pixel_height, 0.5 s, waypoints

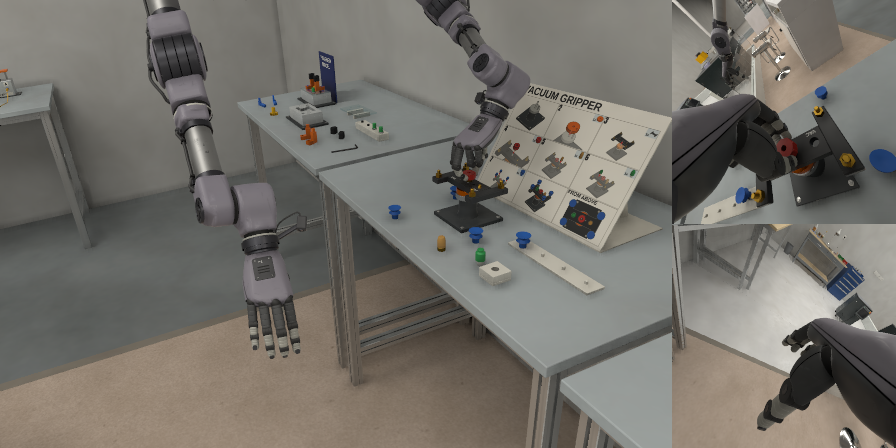R -140 597 782, 0 100 0, 23 0 -97, 96, tips 15 -12 123, 26 105 124, 5 106 125, -16 106 122, -40 102 103. L 272 521 1229, 1 100 -1, 86 -1 51, 23, tips 15 -28 124, 22 -65 125, 5 -66 125, -12 -43 56, -28 -40 51. Base. Camera 640, -4 46 89, 100 8 0

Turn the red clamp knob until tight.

R284326044 L469172120502611501486t501481494i499509498m500509497r500500500l500501500 B501500500
